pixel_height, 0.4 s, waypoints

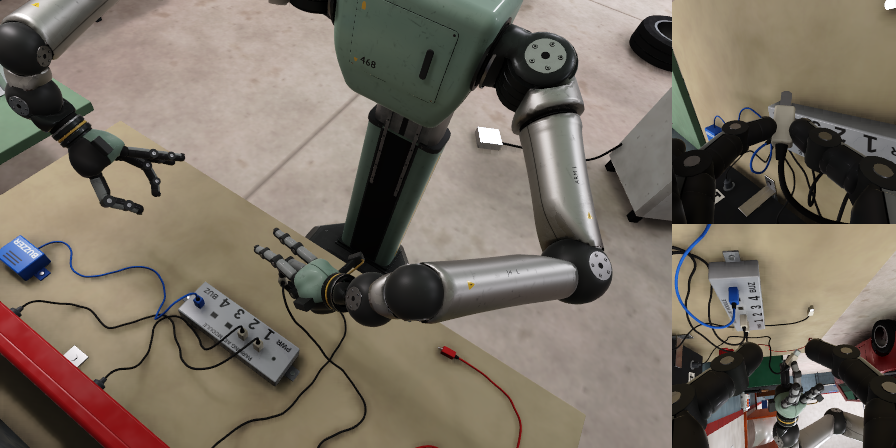R -291 658 498, 64 71 -28, 45 -5 89, 29, tips 0 -24 145, 23 102 129, 0 22 146, -23 103 129. L -9 701 361, -53 71 46, 45 70 -56, 7, tips 0 13 143, 23 -89 140, 0 -12 145, -23 -79 144. Base. Camera 853, 10 81 58, 99 -12 0

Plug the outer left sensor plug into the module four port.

R143197195500500500501t500500500i500500500m500500500r500500500 L246286155448570533493t500464475i500501501m500551455r500500500 B500500500
